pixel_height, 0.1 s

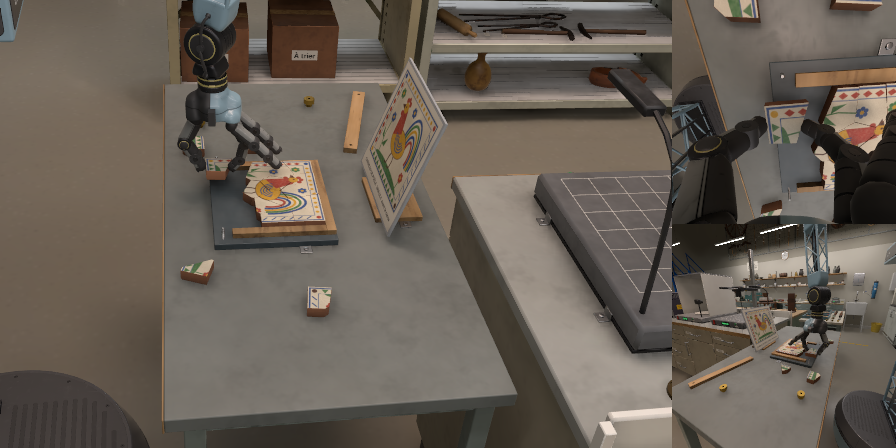R -186 946 1529, 3 100 0, 100 -3 5, 44, tips 0 -34 176, 30 127 155, 0 33 178, -30 126 155. Base. Camera 1013, 4 58 81, 100 -7 0

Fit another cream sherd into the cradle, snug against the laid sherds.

R215167053500501500485t500505499m500493498
